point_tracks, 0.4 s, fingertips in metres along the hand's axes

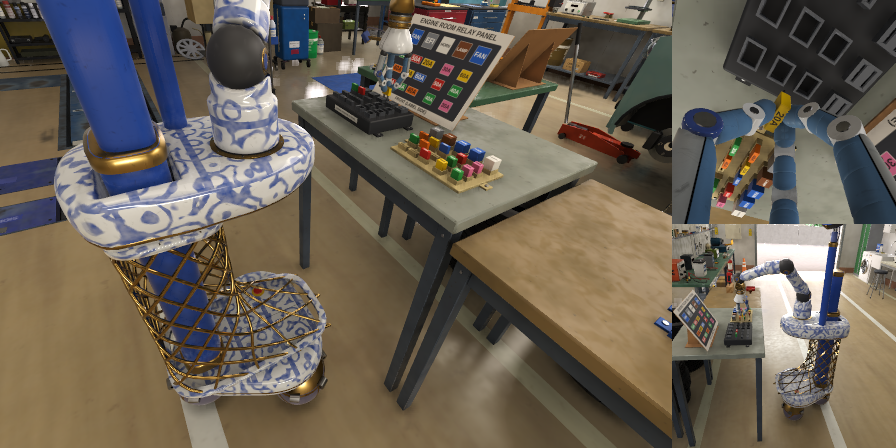R 154 -398 936, -7 77 63, 85 -29 45, 3, tips 0 -16 146, 5 4 145, -5 4 145. Base. Camera 1254, 7 -77 -63
0: (395.9, 38.7, 0.861)
1: (385.1, 86.0, 0.931)
2: (391.1, 85.2, 0.941)
3 thumb: (0.000, -0.016, 0.146)
4 index: (0.005, 0.004, 0.145)
5 middle: (-0.005, 0.004, 0.145)
base: (0.000, 0.000, 0.000)

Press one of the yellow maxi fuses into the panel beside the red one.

0: (383.0, 33.2, 0.925)
1: (370.3, 78.2, 0.990)
2: (383.0, 76.8, 1.012)
3 thumb: (0.000, 0.010, 0.129)
4 index: (-0.026, -0.015, 0.116)
5 middle: (0.025, -0.014, 0.117)
